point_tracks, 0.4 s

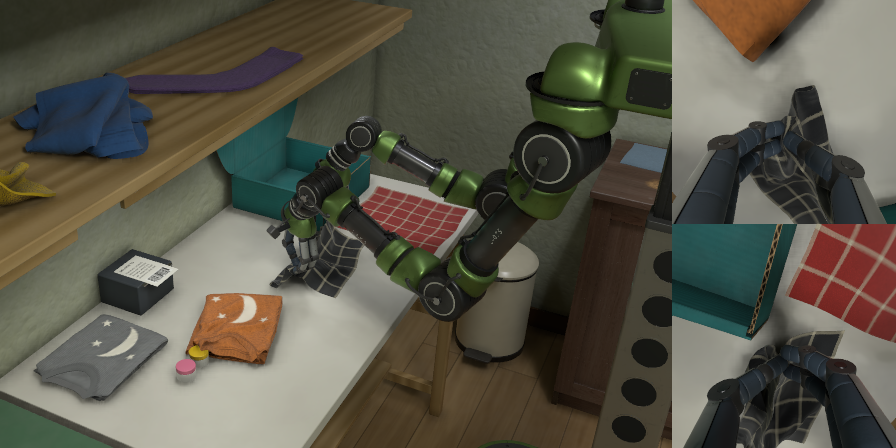R -13 -18 1997, -3 87 50, 100 4 -1, 0, tips 0 -5 143, 12 5 145, -12 5 145. L -84 92 1828, -3 87 50, -62 -41 67, 0, tips 0 7 143, 12 -8 145, -12 -9 145. Base. Camera 1040, 3 -87 -49
0: (331.1, 171.5, 1.937)
1: (325.5, 215.4, 1.997)
2: (333.7, 215.8, 1.996)
3: (0.000, -0.005, 0.143)
4: (0.012, 0.005, 0.145)
5: (-0.012, 0.005, 0.145)
10: (298.1, 217.5, 1.769)
11: (295.1, 262.1, 1.835)
12: (300.3, 266.1, 1.822)
13: (0.000, 0.007, 0.143)
14: (0.012, -0.008, 0.145)
15: (-0.012, -0.009, 0.145)
base: (0.000, 0.000, 0.000)

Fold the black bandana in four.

0: (336.9, 159.5, 1.915)
1: (327.2, 203.4, 1.975)
2: (335.4, 204.3, 1.976)
3: (0.000, 0.012, 0.134)
4: (0.012, -0.008, 0.138)
5: (-0.012, -0.009, 0.138)
10: (308.5, 202.3, 1.740)
11: (300.9, 247.2, 1.808)
12: (306.0, 251.6, 1.795)
13: (0.000, -0.010, 0.134)
14: (0.012, 0.005, 0.139)
15: (-0.012, 0.005, 0.139)
